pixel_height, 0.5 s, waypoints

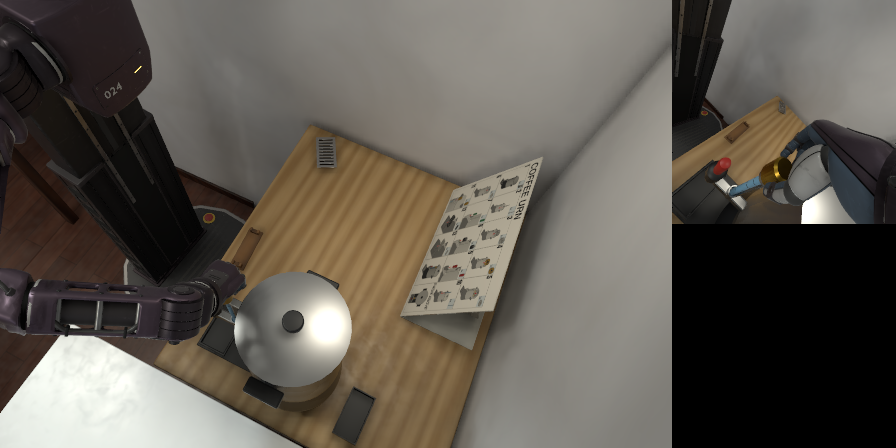R -165 820 289, 0 100 0, 34 0 94, 22, tips 13 15 105, 12 64 106, 5 36 62, -9 34 56, -18 33 50. Base. Camera 1152, 4 88 47, 100 -5 0

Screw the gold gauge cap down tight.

R220290332500413500499t501500500i500500500m500500500r500500500l500500500 B500500500
